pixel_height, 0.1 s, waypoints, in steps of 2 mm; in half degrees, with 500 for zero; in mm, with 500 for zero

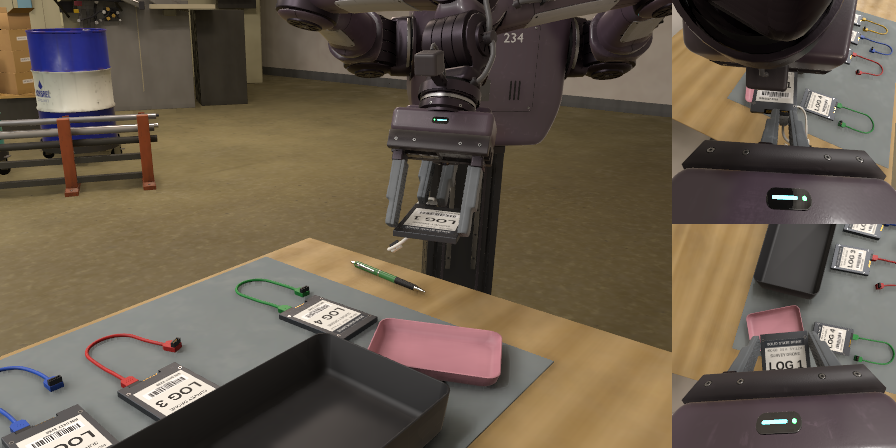R 102 225 657, -19 86 -47, -93 0 37, 69. L 121 224 752, -25 68 -69, -93 2 35, 13. Camera 1222, 0 33 94, 100 0 0

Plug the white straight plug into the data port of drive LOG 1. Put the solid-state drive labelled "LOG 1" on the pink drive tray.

R430218498502500500491 L432193500497499501487
